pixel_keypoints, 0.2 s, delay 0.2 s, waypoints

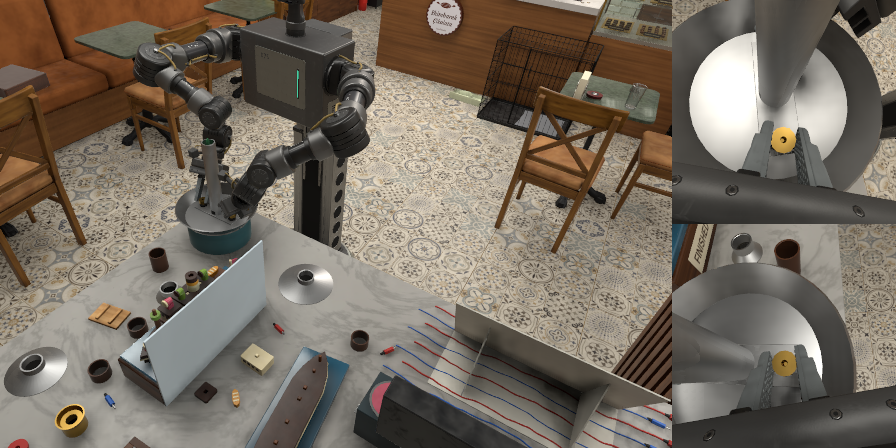R -424 -80 1485, -24 97 5, -94 -25 22, 24. L -322 -36 1441, -44 28 85, 76 -39 52, 24. Base. Camera 1036, 5 -77 -64

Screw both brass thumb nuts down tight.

R379408497373465497361457504 L398466492403479498387484502
